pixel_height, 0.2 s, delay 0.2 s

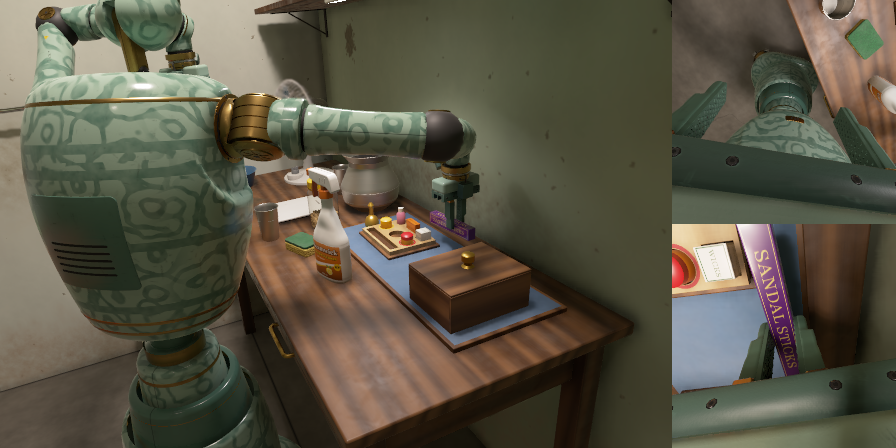R 258 474 1067, 0 100 0, 89 0 46, 21. L -375 171 1169, 0 100 0, 95 0 -31, 110. Base. Camera 560, -4 39 92, 100 9 0

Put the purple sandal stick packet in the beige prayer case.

R415212110500507500497 L192116389
